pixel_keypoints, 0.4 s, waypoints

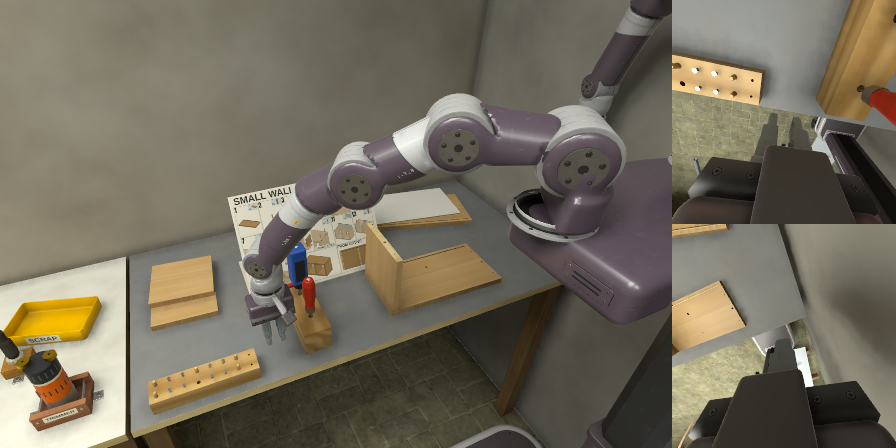R 637 -148 1131, 2 82 57, 98 -12 15, 0. L -138 251 944, 2 82 57, 92 -24 31, 20. Base. Camera 1659, -2 -82 -57

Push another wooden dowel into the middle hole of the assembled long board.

R747354500 L433613508447665508430673508 B500500500
